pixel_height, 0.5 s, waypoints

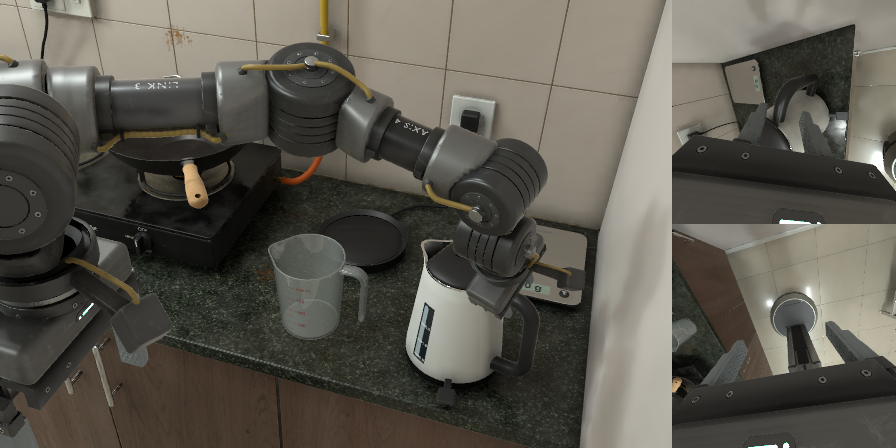R -179 422 333, 0 100 0, -33 0 -94, 110. L 250 672 729, 33 83 45, -57 55 -61, 45. Camera 893, 0 60 80, 100 0 0

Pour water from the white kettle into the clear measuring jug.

R087408471 L519308151500500500500
